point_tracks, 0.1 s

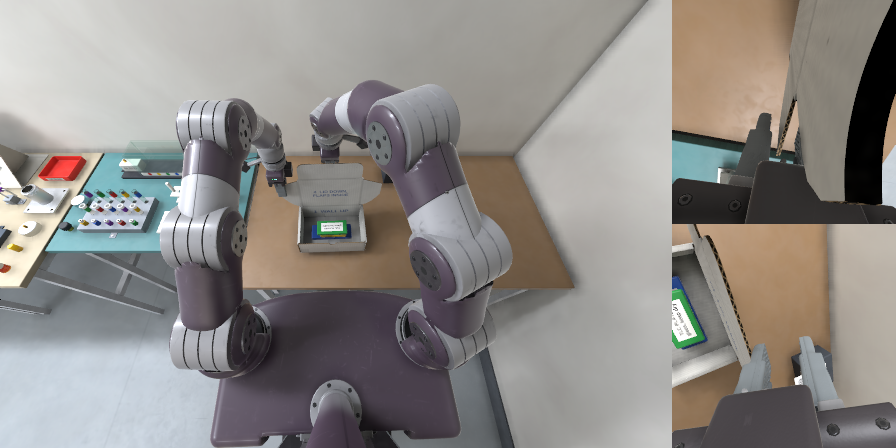R -18 -208 752, -1 7 100, -3 -100 7, 30. L -180 -117 840, 0 49 87, 4 87 -49, 25. Base. Camera 856, 0 -49 -87
0: (328.4, 137.8, 0.632)
1: (329.4, 162.3, 0.750)
2: (328.9, 146.0, 0.753)
10: (274.2, 163.2, 0.735)
11: (281.2, 193.7, 0.828)
12: (282.1, 182.9, 0.851)
base: (0.000, 0.000, 0.000)

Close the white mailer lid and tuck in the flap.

0: (328.6, 138.0, 0.631)
1: (329.6, 162.5, 0.749)
2: (329.1, 146.1, 0.753)
10: (274.1, 163.2, 0.735)
11: (281.3, 190.7, 0.835)
12: (281.7, 185.8, 0.845)
